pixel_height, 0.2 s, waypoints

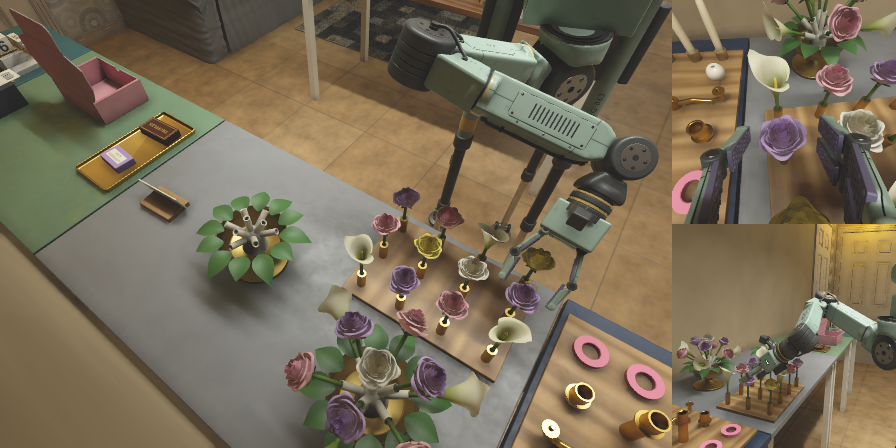R 308 599 326, -53 64 -55, -73 0 69, 72. Base. Camera 737, -2 79 61, 100 3 0

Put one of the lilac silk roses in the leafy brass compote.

R522294122500500500500
